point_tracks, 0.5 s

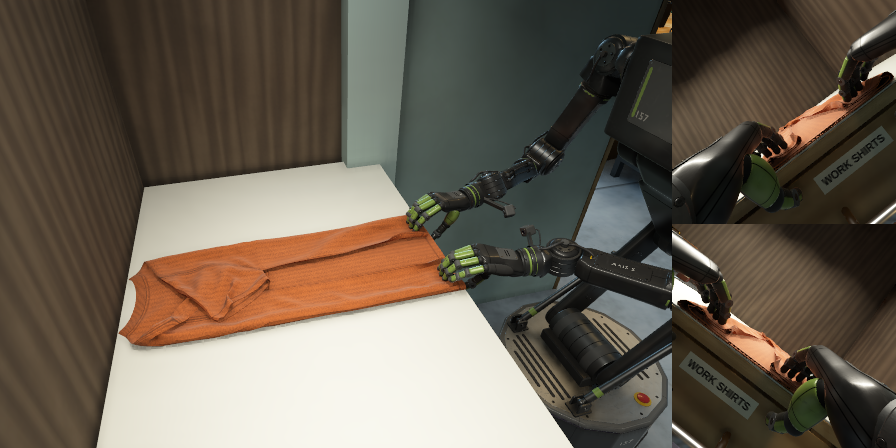R 220 21 1116, -62 76 17, -65 -38 -66, 60, tips 15 9 124, 21 84 125, 4 84 125, -13 85 121, -27 87 109. L 259 117 981, -70 58 41, 71 55 43, 60, tips 15 -9 124, 21 -84 125, 4 -85 126, -13 -85 122, -28 -86 109. Base. Camera 800, -1 -81 -59
0: (455.4, 194.1, 1.096)
1: (431.3, 237.1, 1.143)
2: (414.6, 225.2, 1.090)
3: (0.015, 0.009, 0.124)
4: (0.021, 0.084, 0.125)
5: (0.004, 0.084, 0.125)
6: (-0.013, 0.085, 0.121)
7: (-0.027, 0.087, 0.109)
10: (499.9, 245.5, 0.932)
11: (464.1, 285.3, 0.999)
12: (442.2, 267.1, 0.964)
13: (0.015, -0.009, 0.124)
14: (0.021, -0.084, 0.125)
15: (0.004, -0.085, 0.126)
16: (-0.013, -0.085, 0.122)
17: (-0.028, -0.086, 0.109)
base: (0.000, 0.000, 0.000)

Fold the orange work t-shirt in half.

0: (455.2, 196.1, 1.099)
1: (431.0, 238.7, 1.146)
2: (414.6, 227.2, 1.094)
4: (0.021, 0.083, 0.125)
5: (0.004, 0.083, 0.124)
10: (499.5, 248.0, 0.936)
11: (463.8, 287.4, 1.003)
12: (442.1, 269.5, 0.968)
15: (0.003, -0.084, 0.125)
17: (-0.027, -0.087, 0.109)
